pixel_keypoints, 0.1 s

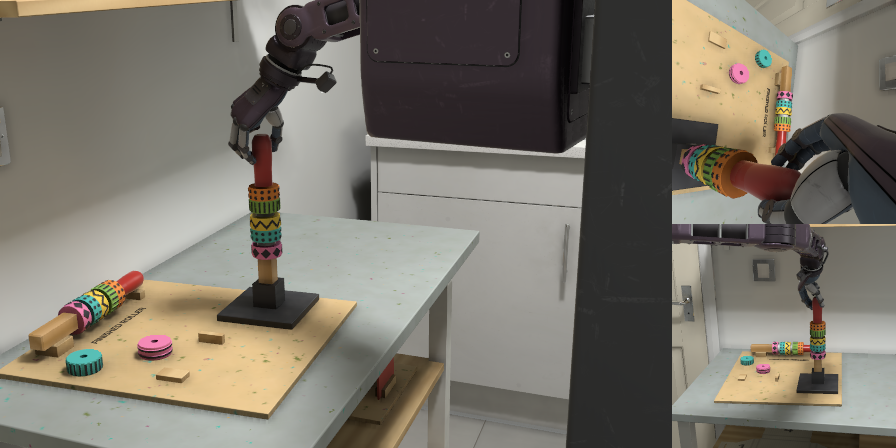R -116 -114 1295, 5 71 70, -86 39 -33, 26, tips 12 19 104, 20 59 105, 5 57 104, -8 33 51, -17 33 46. Base. Camera 541, -2 -96 -29

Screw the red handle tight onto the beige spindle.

R398288515434385493415393507t502515496i499492498m500494498r500500499l500500499 B500500500
